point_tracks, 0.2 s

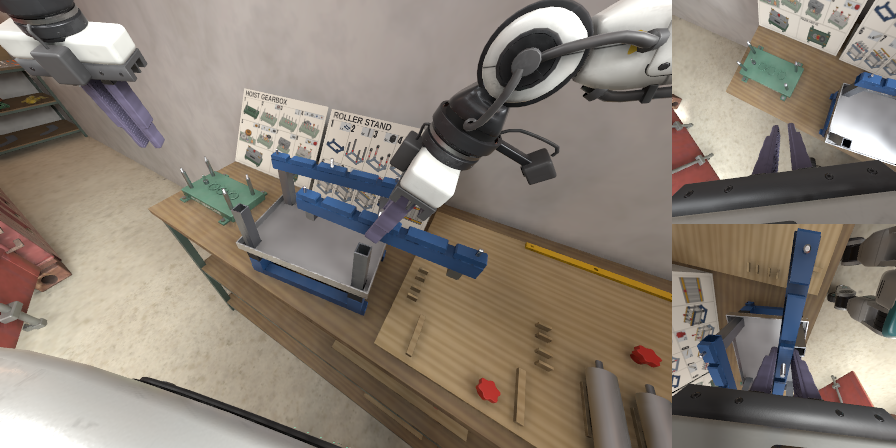R 71 6 378, -30 53 79, -48 64 -61, 25. L -347 -158 415, -7 47 88, 100 2 7, 16. Base. Head 15 45. Camera 529, 0 -70 -71
0: (420.4, 177.7, 0.283)
1: (381.8, 218.3, 0.392)
2: (372.2, 235.5, 0.364)
10: (90.4, 67.3, 0.309)
11: (157.9, 138.0, 0.416)
12: (137.5, 137.1, 0.413)
base: (0.000, 0.000, 0.000)
head: (0.270, 0.790)

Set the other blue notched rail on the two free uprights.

0: (377.0, 161.4, 0.279)
1: (346.6, 211.7, 0.380)
2: (341.5, 219.1, 0.367)
10: (89.9, 67.3, 0.309)
11: (157.7, 138.1, 0.415)
12: (137.3, 137.2, 0.413)
